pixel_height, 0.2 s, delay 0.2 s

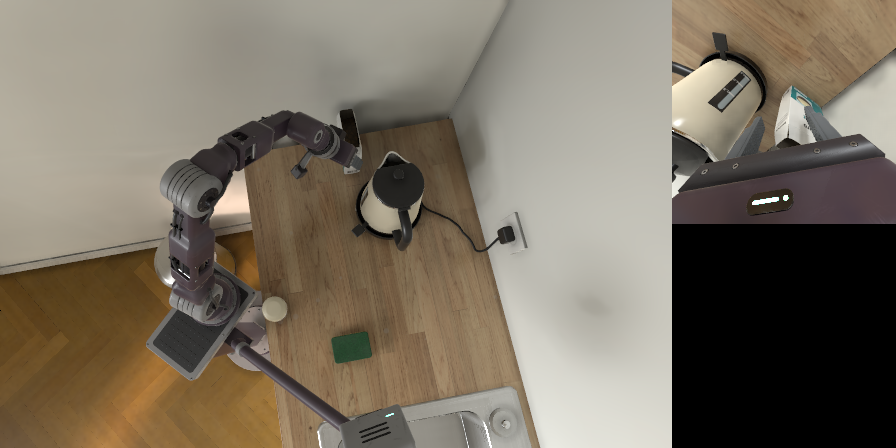R 10 973 395, 28 94 17, -85 16 50, 69. Camera 1127, -1 97 23, 100 1 0

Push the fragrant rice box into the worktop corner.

R337157138512532491495
